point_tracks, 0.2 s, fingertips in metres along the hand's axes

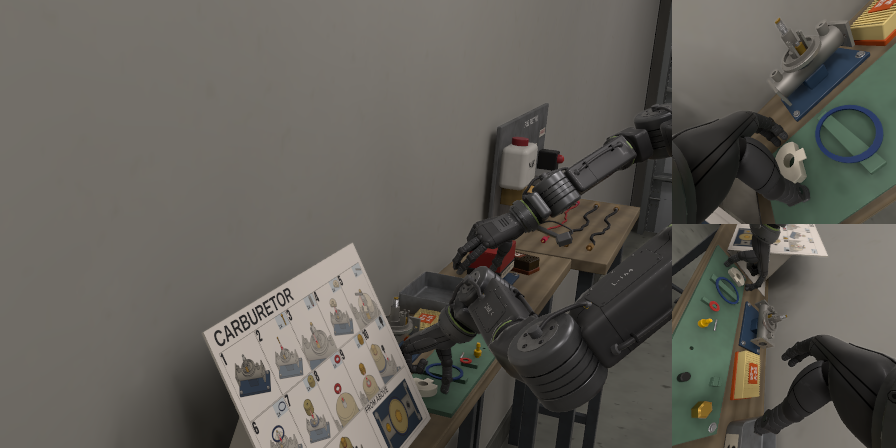R 266 82 1712, -40 76 52, -82 -4 -57, 76, tips 13 -5 104, 20 83 105, 5 83 106, -8 34 55, -18 33 50. L 143 259 1488, -5 96 26, 90 16 -41, 62, tips 13 -2 105, 20 -77 105, 5 -76 105, -8 -34 56, -18 -33 51. Base. Camera 661, 5 -96 -27
0: (507.0, 218.0, 1.650)
1: (494.0, 266.5, 1.739)
2: (456.9, 266.0, 1.685)
3 thumb: (0.013, -0.005, 0.104)
4 index: (0.020, 0.083, 0.105)
5 middle: (0.005, 0.083, 0.106)
6 ring: (-0.008, 0.034, 0.055)
7 little: (-0.018, 0.033, 0.050)
10: (427.8, 312.4, 1.456)
11: (445.5, 386.6, 1.471)
12: (399.0, 375.0, 1.505)
13 thumb: (0.013, -0.002, 0.105)
14 index: (0.020, -0.077, 0.105)
15 middle: (0.005, -0.076, 0.105)
16 ring: (-0.008, -0.034, 0.056)
17 little: (-0.018, -0.033, 0.051)
base: (0.000, 0.000, 0.000)

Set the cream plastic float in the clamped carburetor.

4 index: (0.020, 0.084, 0.105)
5 middle: (0.005, 0.083, 0.105)
6 ring: (-0.008, 0.034, 0.054)
7 little: (-0.017, 0.033, 0.050)
10: (428.0, 314.1, 1.457)
11: (445.7, 388.2, 1.472)
12: (399.2, 376.6, 1.505)
